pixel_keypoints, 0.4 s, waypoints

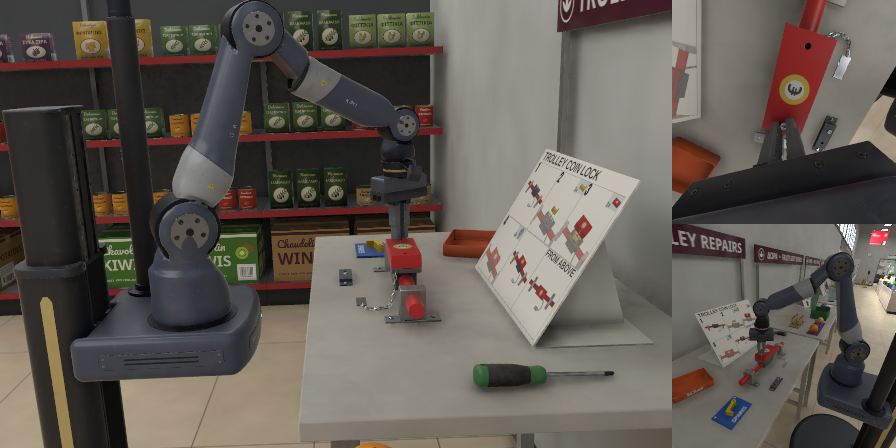R 132 18 1296, 4 97 24, -84 16 -52, 9. Base. Camera 432, -4 -97 -23

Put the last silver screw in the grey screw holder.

R561424499563508500561511497 B500500500
